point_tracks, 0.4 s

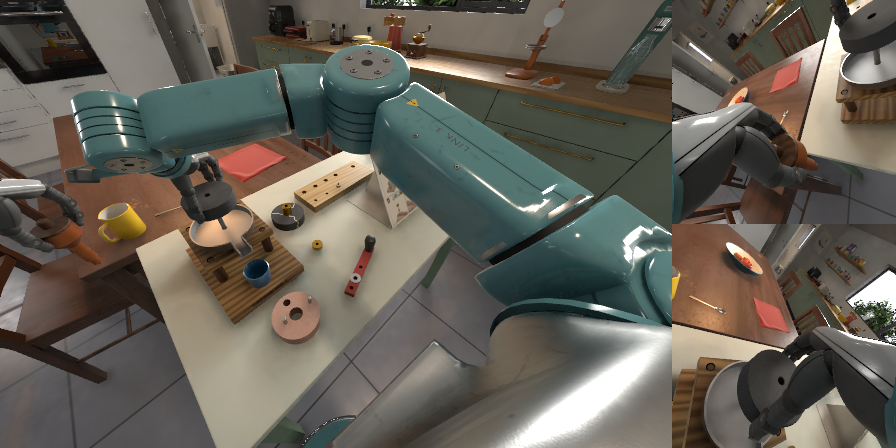R -267 -63 470, 0 61 80, -10 -79 60, 94, tips 15 -19 120, 21 90 126, 4 90 126. L -502 13 408, 0 70 71, 2 71 -70, 46, tips 15 -14 124, 21 -74 125, 4 -75 125. Base. Camera 493, 0 -70 -71
0: (175.1, 141.7, 0.374)
1: (200.6, 213.7, 0.435)
2: (214.0, 175.0, 0.504)
3: (0.015, -0.019, 0.120)
4: (0.021, 0.090, 0.126)
5: (0.004, 0.090, 0.126)
10: (-13.6, 173.6, 0.323)
11: (43.3, 244.3, 0.385)
12: (73.9, 217.7, 0.431)
13: (0.015, -0.014, 0.124)
14: (0.021, -0.074, 0.125)
15: (0.004, -0.075, 0.125)
base: (0.000, 0.000, 0.000)

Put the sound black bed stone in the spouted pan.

0: (176.5, 145.1, 0.377)
1: (202.6, 213.2, 0.443)
2: (214.0, 179.7, 0.502)
3: (0.013, 0.000, 0.125)
4: (0.020, 0.060, 0.123)
5: (0.004, 0.074, 0.125)
10: (-14.2, 173.3, 0.322)
11: (46.7, 240.9, 0.389)
12: (70.4, 220.3, 0.425)
13: (0.017, -0.042, 0.118)
14: (0.020, -0.057, 0.121)
15: (0.004, -0.065, 0.122)
